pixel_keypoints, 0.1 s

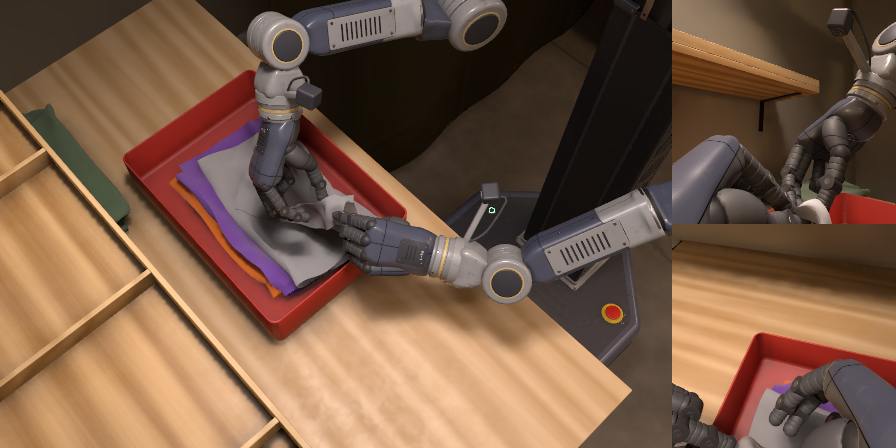R -37 -30 1085, 55 60 58, -72 69 -3, 22, tips 15 28 124, 24 65 125, 6 66 125, -10 40 66, -22 40 59. L 13 -9 1072, -69 -29 67, 69 2 72, 0, tips 15 -43 125, 16 -54 126, 6 -45 63, -10 -43 56, -22 -42 51. Base. Camera 1079, -4 -47 -88

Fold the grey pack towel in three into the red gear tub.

R422383497482452498463478498t500500500i499500500m500500500r500500500l501500500 L571527500514490502502489498t507454472i511546468m500500500r500500500l501501501
